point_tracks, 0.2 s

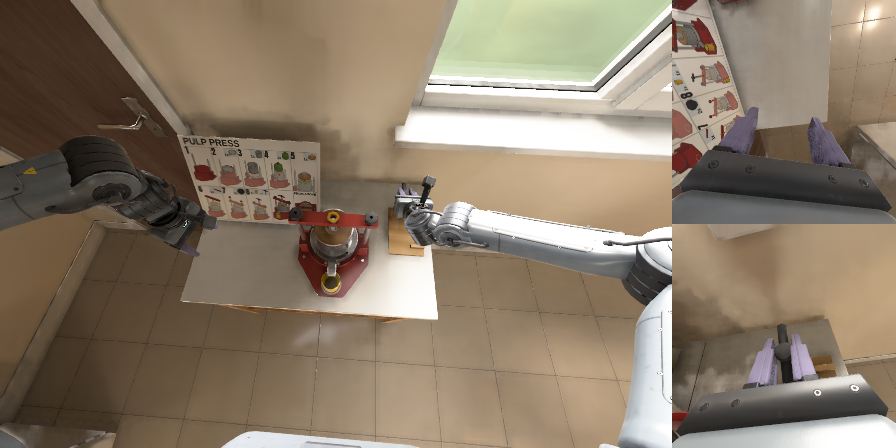R 216 -96 747, 5 -50 87, 100 6 -2, 23. L -341 35 610, 0 41 91, -37 85 -38, 70. Base. Head 4 66. Camera 801, 0 -41 -91
0: (413.4, 209.6, 0.643)
1: (397.4, 191.9, 0.748)
2: (411.2, 192.6, 0.747)
10: (171.3, 216.3, 0.500)
11: (190.2, 252.5, 0.593)
12: (210.9, 221.8, 0.627)
base: (0.000, 0.000, 0.000)
head: (0.070, 1.151)

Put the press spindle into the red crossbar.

0: (417.6, 202.2, 0.598)
1: (401.8, 184.8, 0.702)
2: (408.6, 184.8, 0.702)
10: (171.3, 216.3, 0.500)
11: (190.1, 252.5, 0.593)
12: (210.8, 221.8, 0.627)
